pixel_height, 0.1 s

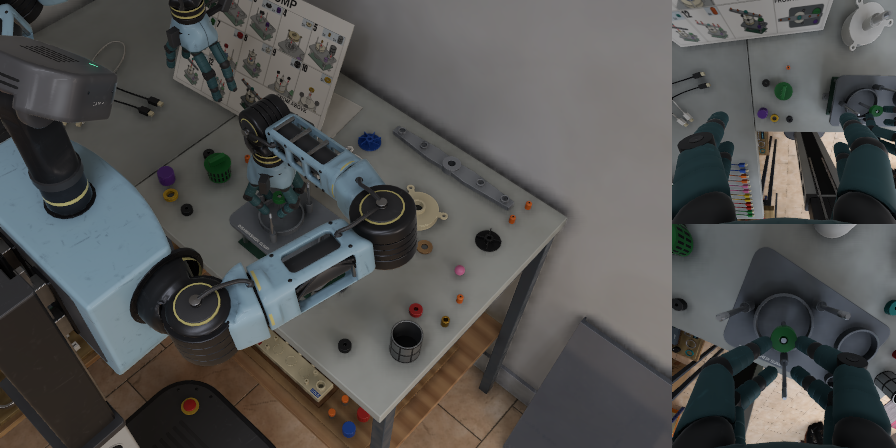R -116 1079 840, 1 100 0, 97 -1 -23, 23, tips 19 -20 131, 19 19 131, -19 15 129, -19 -15 130. L -256 934 1035, 0 100 0, 73 0 -68, 112, tips 19 66 131, 19 -66 131, -19 -66 131, -19 66 131. Base. Camera 1230, 0 81 59, 100 0 0

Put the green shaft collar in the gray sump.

R275204144500500500485t500503499i500496498m500501500r500500499 L200072296 B500500500
